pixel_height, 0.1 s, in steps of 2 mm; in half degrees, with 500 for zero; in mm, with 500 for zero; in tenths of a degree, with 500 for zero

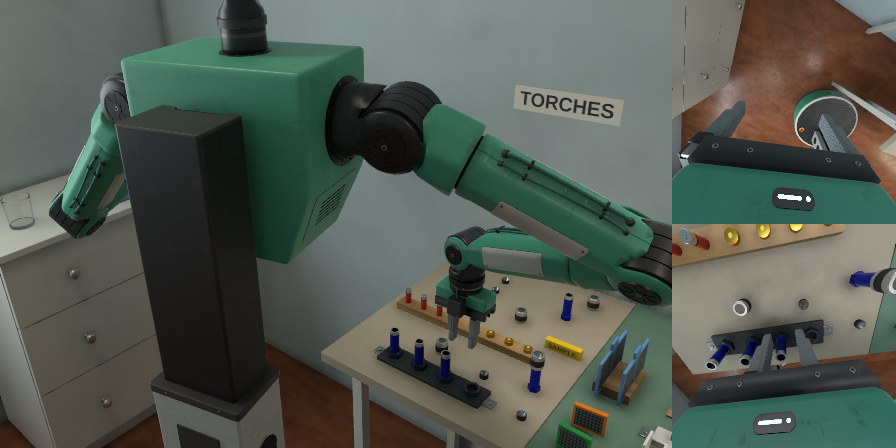R 231 786 1056, 0 100 0, 77 0 -64, 34. L -391 668 1564, 0 100 0, 89 0 -45, 110. Base. Camera 1661, -2 44 90, 100 4 0

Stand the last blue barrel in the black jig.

R482326439500498500500 L199195497500500500500 B500500500
